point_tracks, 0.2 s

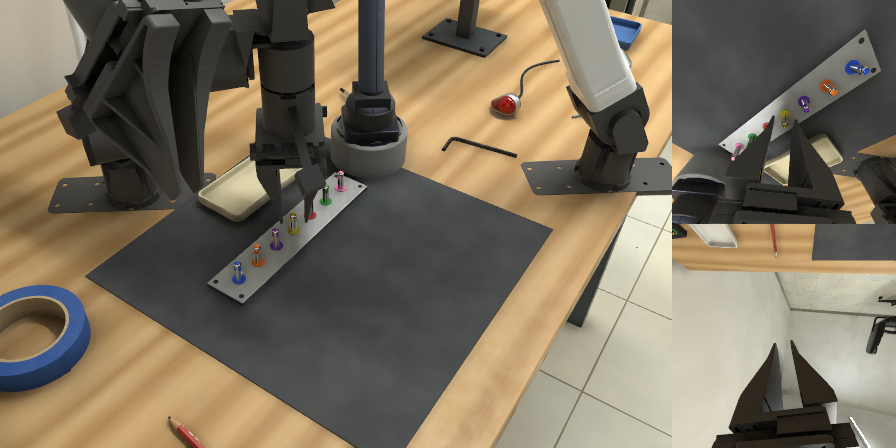R -110 -31 471, 56 82 -14, 59 -28 76, 18. L -49 -13 760, -1 74 67, -100 4 -6, 25. Camera 530, 1 -75 -67
0: (91.0, 45.1, 0.487)
1: (157.7, 184.7, 0.456)
2: (198.8, 172.3, 0.485)
10: (287.9, 122.1, 0.680)
11: (272.3, 212.0, 0.759)
12: (311.7, 210.5, 0.761)

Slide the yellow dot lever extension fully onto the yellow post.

10: (287.7, 113.2, 0.673)
11: (272.2, 204.9, 0.752)
12: (311.7, 203.4, 0.754)
